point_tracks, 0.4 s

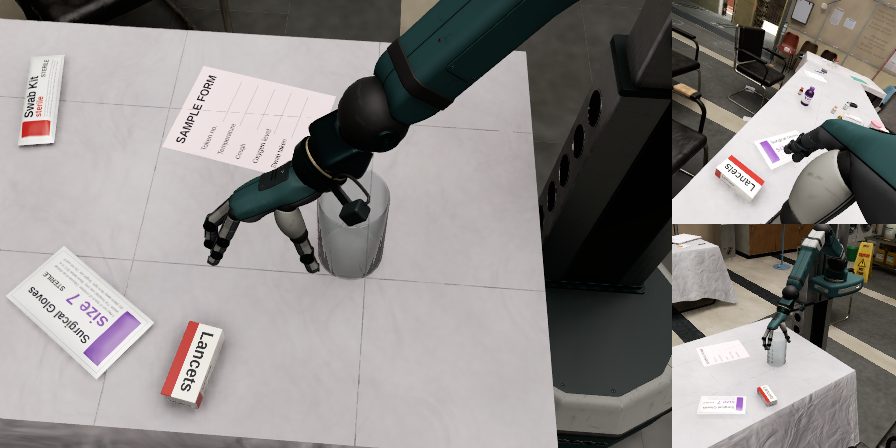R -87 42 865, -6 75 65, -99 -11 4, 96, tips 15 -12 123, 21 106 124, 4 106 125. Camera 986, 1 -51 -86
0: (261.4, 178.0, 0.787)
1: (310.4, 263.3, 0.863)
2: (214.3, 252.4, 0.868)
3: (0.015, -0.012, 0.123)
4: (0.021, 0.106, 0.124)
5: (0.004, 0.106, 0.125)

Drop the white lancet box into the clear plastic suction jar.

0: (203.7, 230.8, 0.862)
1: (246.9, 315.2, 0.926)
2: (160.4, 296.4, 0.937)
